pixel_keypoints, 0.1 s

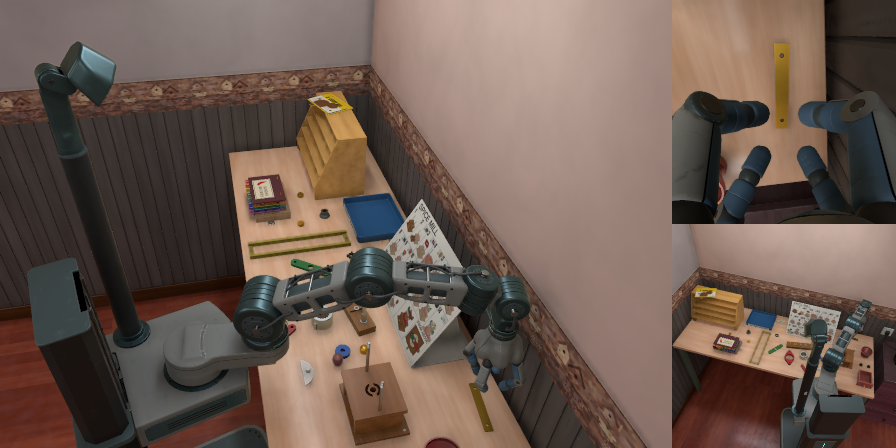R 362 357 1272, 2 79 61, 77 38 -51, 44, tips 0 -31 157, 31 0 157, 0 32 157, -32 0 157. Base. Camera 1184, 1 -79 -61

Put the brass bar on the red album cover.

R660680504638717506666742503t500501500i500500500m500500500r500500500 B500500500
